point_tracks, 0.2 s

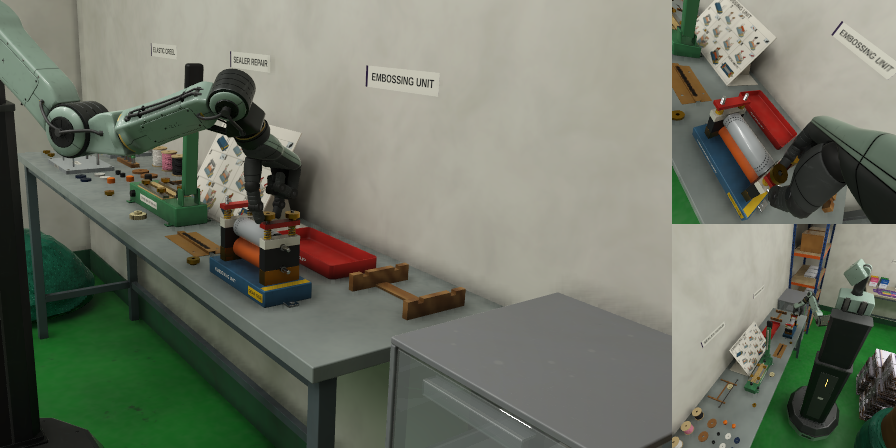R -130 -24 1398, -3 97 26, 57 -19 80, 19, tips 20 30 149, 20 81 151, 8 53 76, -13 51 67. Base. Camera 534, 3 -96 -26
0: (268.2, 148.8, 1.367)
1: (261.2, 212.4, 1.383)
2: (274.0, 208.8, 1.414)
3: (0.020, 0.030, 0.149)
4: (0.020, 0.081, 0.151)
5: (0.008, 0.053, 0.076)
6: (-0.013, 0.051, 0.067)
base: (0.000, 0.000, 0.000)

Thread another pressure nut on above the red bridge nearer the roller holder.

0: (268.1, 150.7, 1.347)
1: (259.7, 215.4, 1.360)
2: (274.8, 211.0, 1.396)
3: (0.020, 0.026, 0.149)
4: (0.019, 0.088, 0.150)
5: (0.008, 0.053, 0.083)
6: (-0.013, 0.048, 0.075)
